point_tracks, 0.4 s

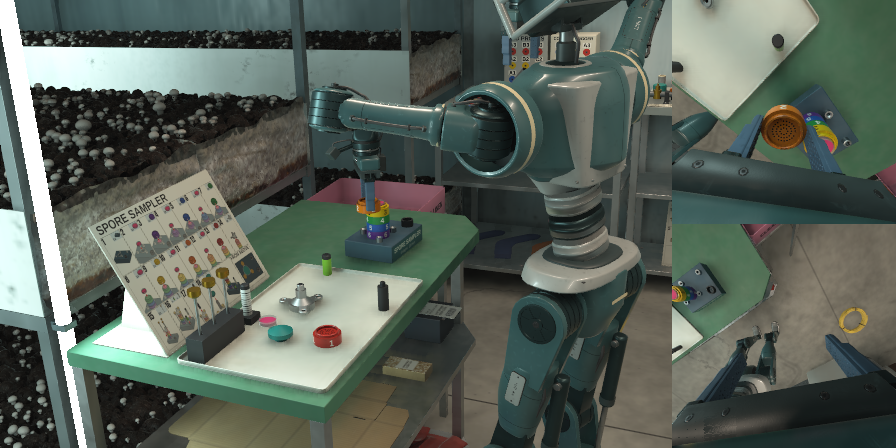R 472 -426 2115, 6 94 34, 72 -27 64, 110. L 77 -54 2000, 5 94 33, -13 -32 94, 57. Base. Camera 1653, -6 -94 -34
0: (521.0, 7.6, 2.075)
1: (505.2, 59.6, 2.074)
2: (534.4, 52.3, 2.157)
10: (365.0, 152.5, 1.961)
11: (364.5, 196.1, 2.036)
12: (369.8, 205.6, 1.964)
base: (0.000, 0.000, 0.000)

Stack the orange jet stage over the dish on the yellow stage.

0: (521.0, 7.6, 2.075)
1: (505.2, 59.6, 2.074)
2: (534.4, 52.4, 2.157)
10: (372.5, 140.8, 2.025)
11: (372.1, 183.4, 2.100)
12: (376.2, 192.2, 2.031)
